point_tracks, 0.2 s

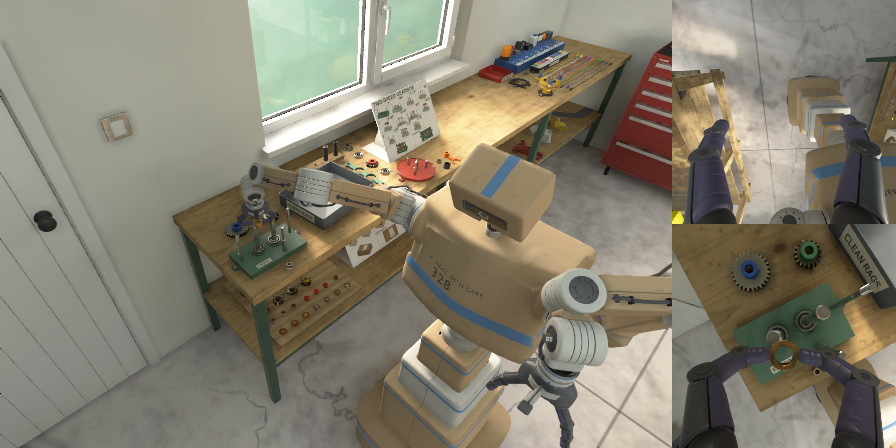R -274 -2 1485, -9 45 89, 97 -14 17, 28, tips 0 -22 130, 0 22 130. L 356 352 789, 0 75 66, -68 -49 55, 126, tips 0 75 146, 0 -74 147. Base. Camera 1151, 0 -75 -66
0: (254.4, 205.7, 1.379)
1: (250.1, 223.4, 1.481)
2: (263.9, 221.5, 1.490)
3: (0.000, -0.022, 0.130)
4: (0.000, 0.022, 0.130)
10: (547.7, 379.0, 0.709)
11: (491.5, 384.1, 0.829)
12: (564.2, 441.6, 0.749)
13: (0.000, 0.075, 0.146)
14: (0.000, -0.074, 0.147)
base: (0.000, 0.000, 0.000)

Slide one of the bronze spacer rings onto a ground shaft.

0: (251.0, 205.7, 1.394)
1: (249.2, 222.9, 1.497)
2: (258.6, 221.6, 1.503)
3: (0.000, -0.020, 0.129)
4: (0.000, 0.018, 0.129)
10: (547.3, 378.6, 0.710)
11: (491.2, 383.9, 0.829)
12: (563.9, 441.3, 0.749)
